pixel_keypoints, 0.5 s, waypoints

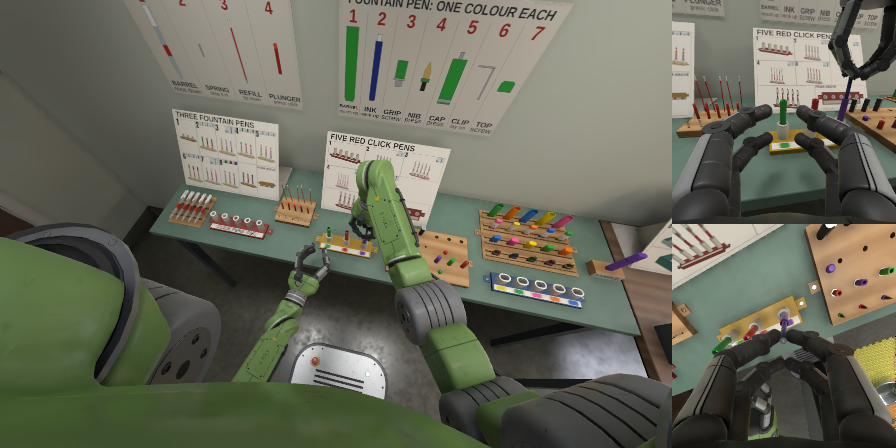R 92 22 806, 0 52 85, 82 49 -30, 4, tips 18 -10 146, 18 10 146, -18 7 145, -18 -6 145. L -58 91 832, 37 -78 50, 93 31 -19, 26, tips 18 21 147, 18 -21 147, -18 -21 147, -18 21 147. Base. Camera 835, 0 -52 -85

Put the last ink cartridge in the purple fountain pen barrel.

R531489549524516541529520544t500504498i500495498m500497499r500502498 L466589500489544499474535501t500501500i500500500m500500500r500500500 B500500500
